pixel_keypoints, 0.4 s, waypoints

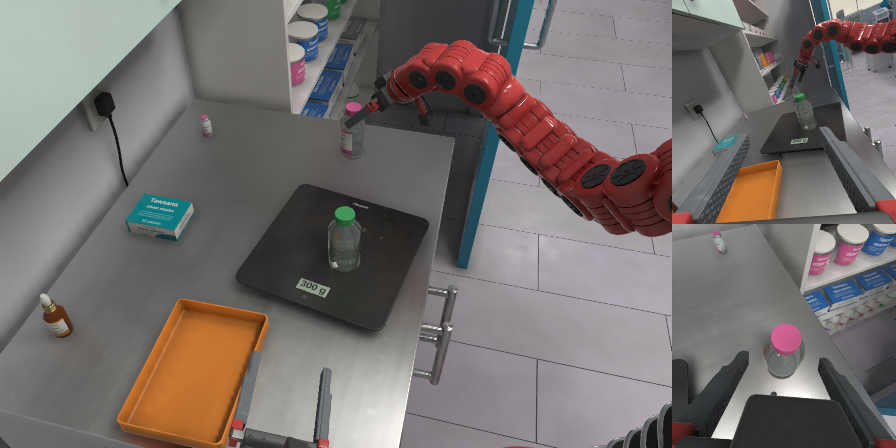R 62 -242 1259, -47 21 86, 69 -51 50, 80. L -58 184 716, 7 -63 77, 96 26 12, 80. Camera 863, 0 -70 -72

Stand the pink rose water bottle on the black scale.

R538334560496375557526348555 L439851500
